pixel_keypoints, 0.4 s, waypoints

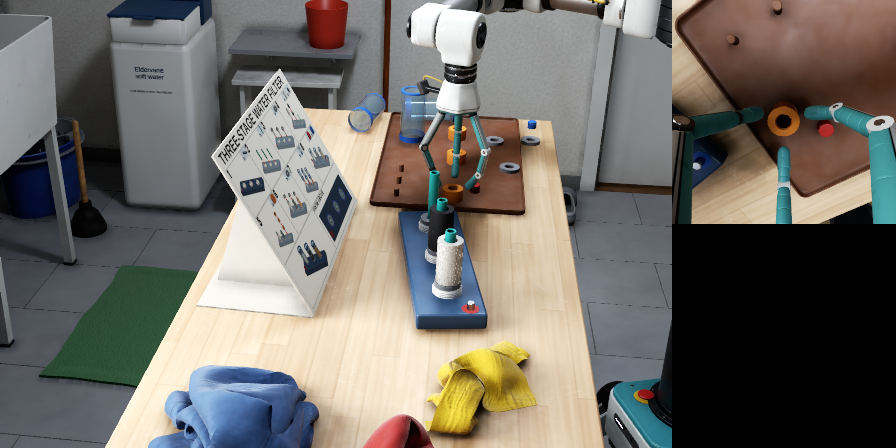R 229 -87 1871, 0 89 46, 94 -16 31, 53, tips 0 -33 199, 28 17 200, -28 16 199. Base. Camera 1642, 0 -89 -46

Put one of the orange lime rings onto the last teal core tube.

R619362506596451505633443506t500500500i500500500m500500500 B500501500
